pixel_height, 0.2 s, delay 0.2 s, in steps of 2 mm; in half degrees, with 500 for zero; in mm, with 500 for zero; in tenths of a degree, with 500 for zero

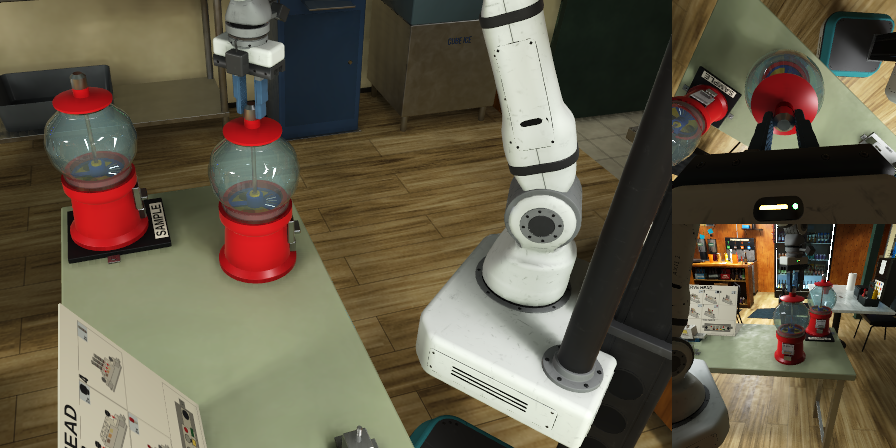R -127 509 1011, 0 100 1, 89 0 -45, 27. Base. Camera 1685, 2 60 80, 100 -4 0

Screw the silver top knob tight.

R250107587499501501519
